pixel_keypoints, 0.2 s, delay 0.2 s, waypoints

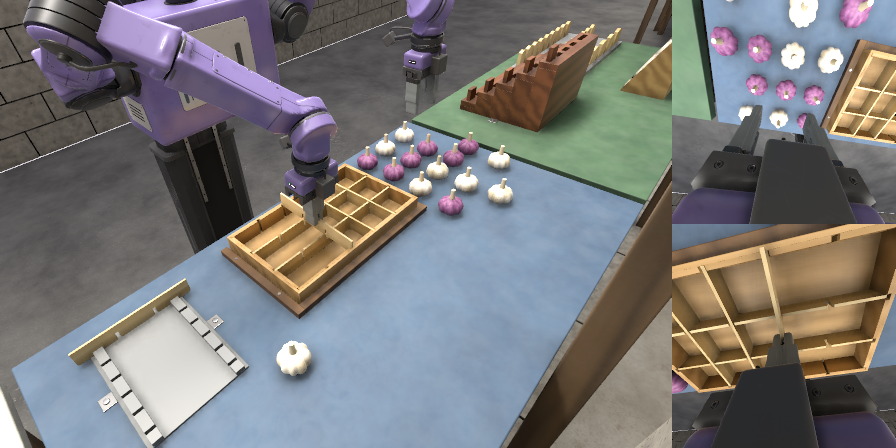R -45 -16 806, 0 72 70, -69 51 -52, 3. L 199 -284 927, 5 75 66, -69 50 -52, 60. Base. Camera 582, -5 -75 -66

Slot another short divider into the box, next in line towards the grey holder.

R475421504480488501474494505 L588239499573327500593310499 B500500500
